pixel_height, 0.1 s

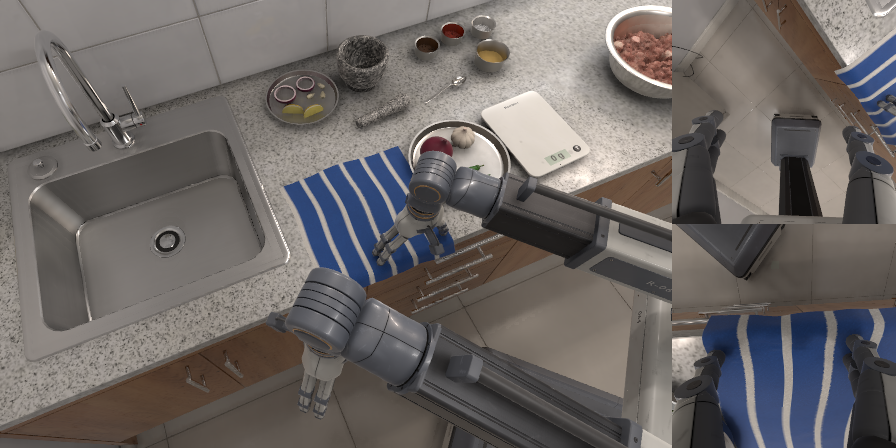R 146 842 400, 0 100 0, -92 0 -38, 126, tips 0 -75 145, 12 75 146, -12 75 146. L -15 677 132, 0 100 0, 37 0 93, 126, tips 0 75 145, 12 -74 147, -12 -74 147. Camera 858, -1 88 47, 100 1 0

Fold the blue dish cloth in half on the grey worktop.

R411243012500500499500t500500500i500497501m500499500 L331358180
